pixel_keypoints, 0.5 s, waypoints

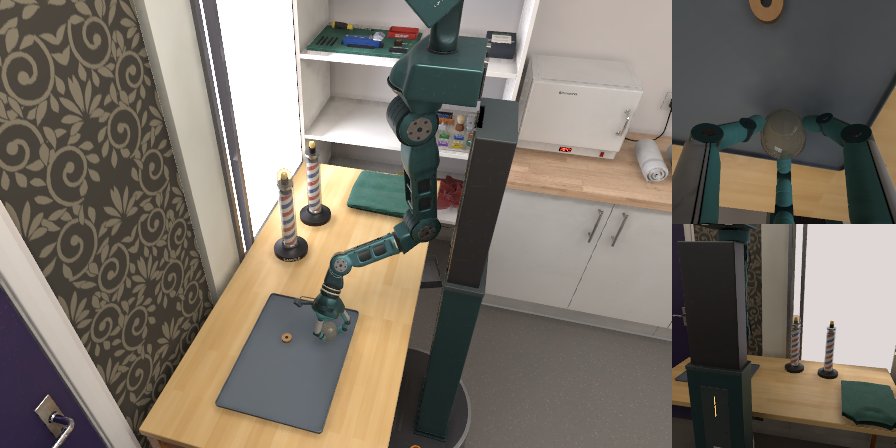R -23 333 1521, 1 77 64, 55 -54 64, 50, tips 0 -34 152, 28 16 152, -29 17 152. Base. Camera 1271, -1 -77 -64

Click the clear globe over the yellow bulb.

R487592499484640502493623495t500513496i482490493m518490493 B500500500
